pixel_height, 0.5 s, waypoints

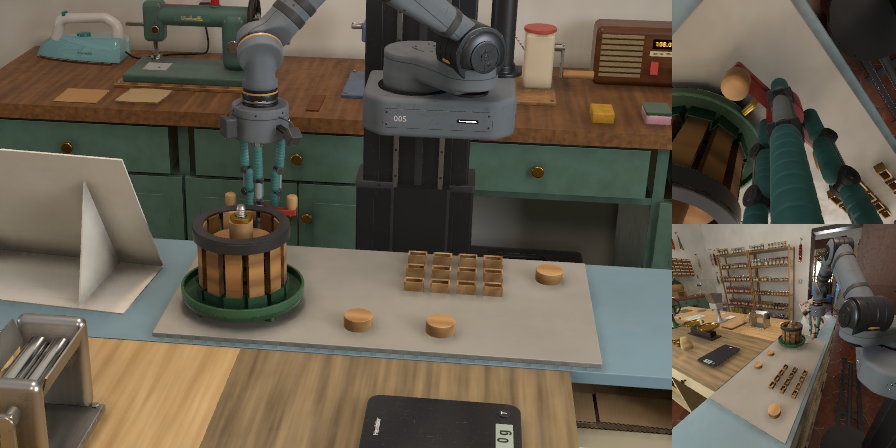R -130 781 1887, -1 100 0, 7 0 100, 36. Camera 894, 0 40 92, 100 -1 0

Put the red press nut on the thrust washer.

R246171223500468500490
